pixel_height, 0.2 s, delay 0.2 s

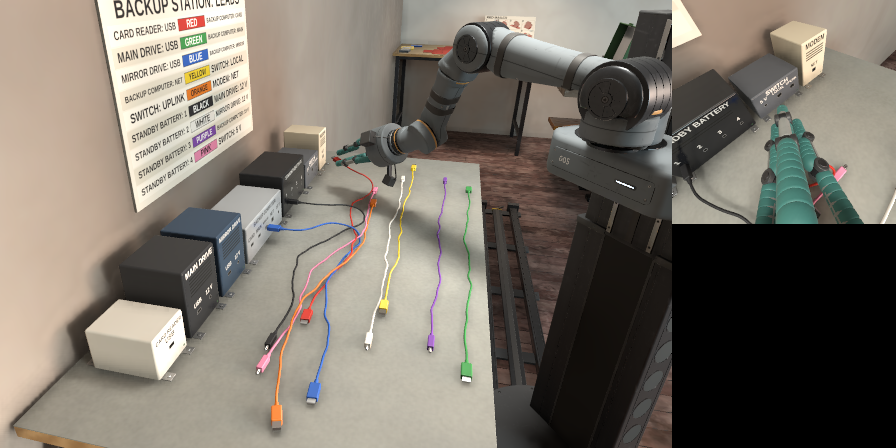R 25 451 1293, -64 43 64, 46 -46 76, 20. Base. Camera 552, 1 45 89, 100 -1 0

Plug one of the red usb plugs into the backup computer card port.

R335164100497463498491 B500500500
